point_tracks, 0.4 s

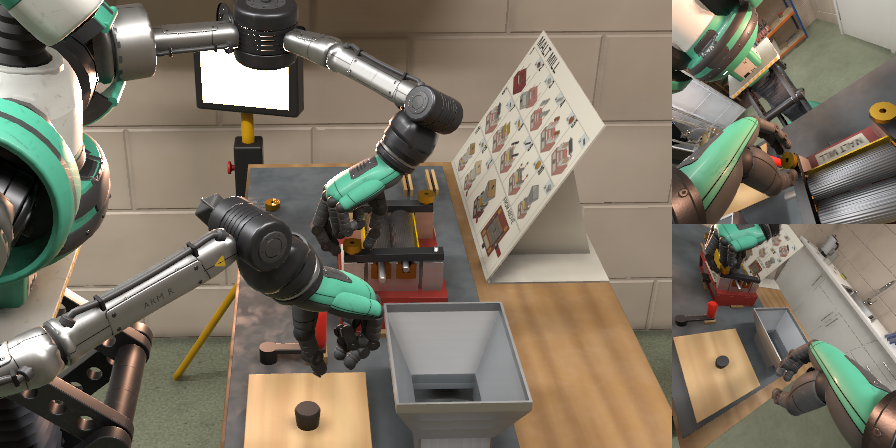R -4 142 1090, -1 87 49, 80 -29 52, 18, tips 15 31 124, 23 63 125, 6 64 125, -10 40 66, -21 39 60. L 21 24 1416, 0 88 47, 99 -6 10, 31, tips 15 -23 124, 24 -70 126, 6 -69 125, -10 -41 60, -22 -41 53. Base. Camera 858, 0 -87 -49
0: (332.0, 260.5, 1.032)
1: (317.0, 363.9, 1.081)
2: (345.8, 351.3, 1.100)
3: (0.015, 0.031, 0.124)
4: (0.023, 0.063, 0.125)
5: (0.006, 0.064, 0.125)
6: (-0.010, 0.040, 0.066)
7: (-0.021, 0.039, 0.060)
10: (350.3, 161.3, 1.359)
11: (368.4, 239.7, 1.418)
12: (331.6, 241.9, 1.413)
13: (0.015, -0.023, 0.124)
14: (0.024, -0.070, 0.126)
15: (0.006, -0.069, 0.125)
16: (-0.010, -0.041, 0.060)
17: (-0.022, -0.041, 0.053)
base: (0.000, 0.000, 0.000)

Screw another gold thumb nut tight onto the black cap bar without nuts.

0: (332.0, 260.4, 1.032)
1: (316.9, 363.9, 1.081)
2: (346.0, 351.1, 1.101)
7: (-0.022, 0.039, 0.060)
10: (350.6, 161.2, 1.360)
11: (365.3, 235.3, 1.430)
12: (334.7, 245.9, 1.404)
13: (0.014, -0.024, 0.124)
14: (0.023, -0.070, 0.126)
15: (0.007, -0.070, 0.125)
16: (-0.010, -0.039, 0.064)
17: (-0.022, -0.040, 0.058)
